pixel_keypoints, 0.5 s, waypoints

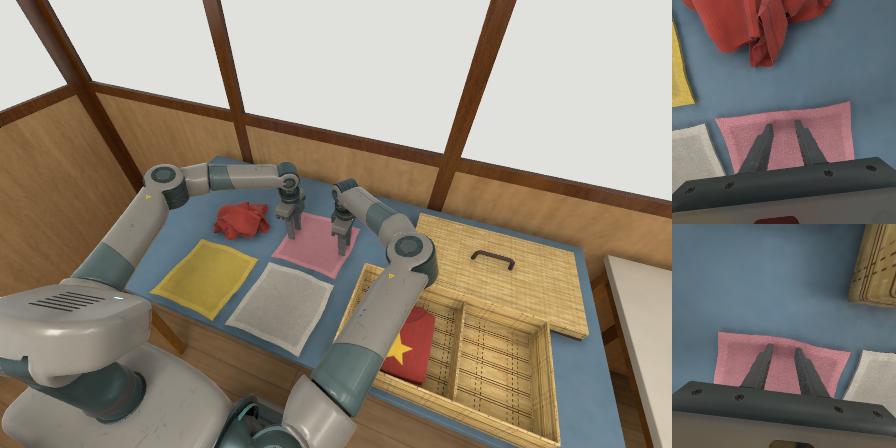R 31 84 1098, 0 70 72, -38 66 -64, 40. L -156 28 1149, -1 69 72, 38 -67 64, 40. Base. Camera 1658, 1 -69 -72

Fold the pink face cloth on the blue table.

R508503509510528508504545509 L455479509462505508454521508 B500500500
